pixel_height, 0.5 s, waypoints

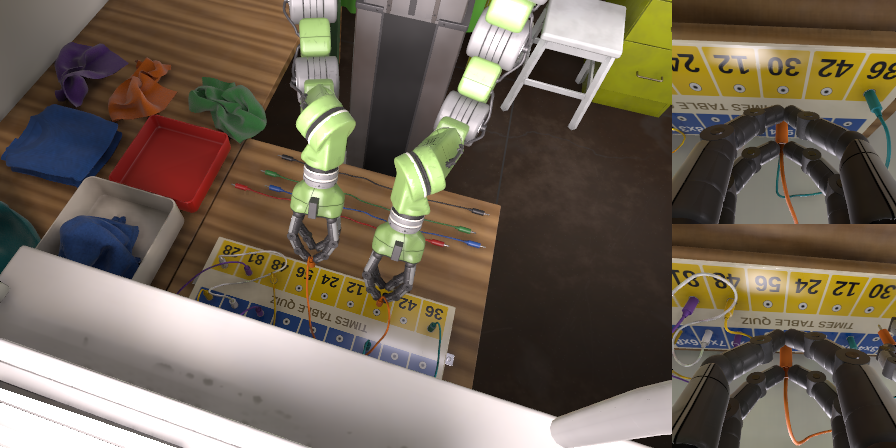R -27 776 370, -9 88 -46, 98 0 -20, 0, tips 18 -5 147, 18 7 147, -18 11 147, -18 -7 147. L 112 822 307, -15 86 -48, 96 1 -29, 0, tips 18 6 147, 18 -6 147, -18 -11 147, -18 7 147. Base. Camera 942, 2 88 48, 100 -2 0

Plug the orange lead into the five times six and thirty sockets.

R312250162500500500500t500505498i500493497m500492497r500507497 L383292104500501500500t500495498i500507497m500508497r500493497 B500500500
